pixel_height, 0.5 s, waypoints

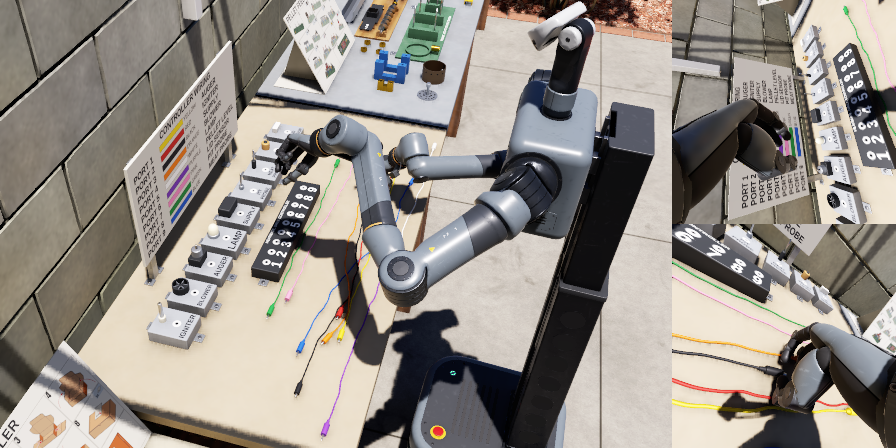R 149 1347 1668, -2 100 0, -81 -2 59, 10, tips 17 28 108, 26 65 109, 6 44 75, -13 40 67. L -89 1060 1367, -59 78 -19, 31 0 -95, 25, tips 17 -26 123, 25 -67 124, 6 -67 124, -13 -40 66. Base. Camera 1361, 2 66 75, 100 -3 0

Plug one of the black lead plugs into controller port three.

R372194000499500501501t500500500i500498499m500499500r500500500 L285173302500500501501t500500500i500500500m500500500r500500500 B500500500
